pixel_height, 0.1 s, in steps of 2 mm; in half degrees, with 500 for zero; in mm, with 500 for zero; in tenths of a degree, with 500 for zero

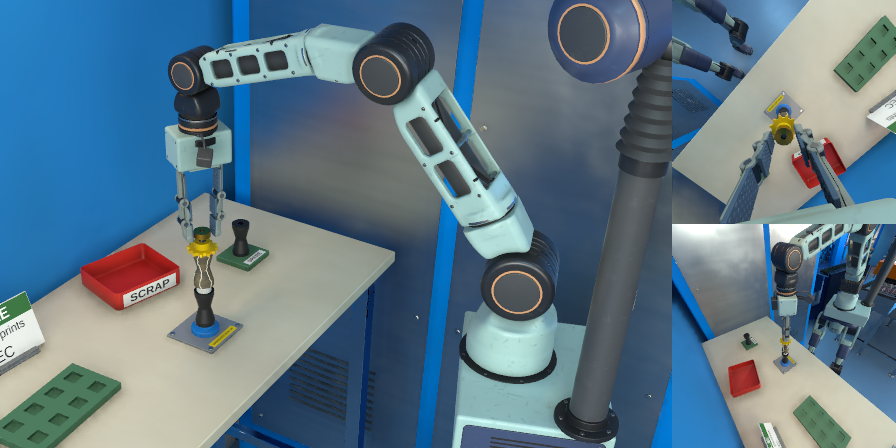R -200 791 1389, 0 100 0, -87 0 -49, 37. Base. Camera 1865, 2 49 87, 100 -4 0

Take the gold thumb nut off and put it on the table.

R201225536500555500500 B500500500
